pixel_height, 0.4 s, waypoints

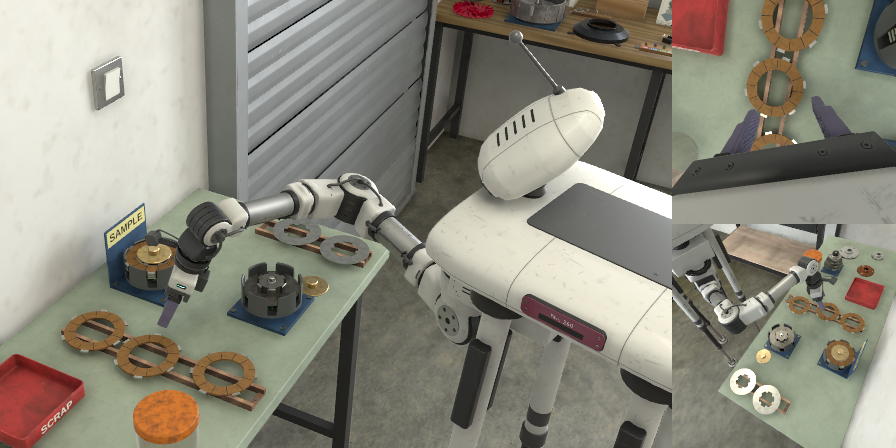R -274 1074 1315, -38 92 1, 3 0 100, 73. Base. Camera 1202, 3 55 84, 100 -6 0

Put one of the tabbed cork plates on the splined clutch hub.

R167307128 B509572500
